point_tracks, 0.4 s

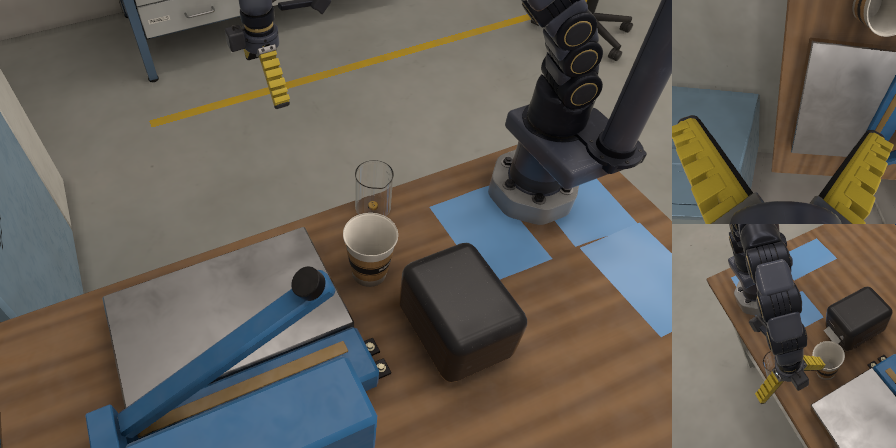R -102 -211 850, 2 64 77, 40 70 -59, 88. Camera 1597, -2 -64 -77
0: (255.2, 4.9, 0.757)
1: (254.3, 60.7, 0.882)
2: (278.3, 101.3, 0.818)

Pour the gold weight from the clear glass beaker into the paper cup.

0: (262.8, 9.7, 0.778)
1: (269.5, 64.4, 0.904)
2: (287.8, 103.4, 0.835)
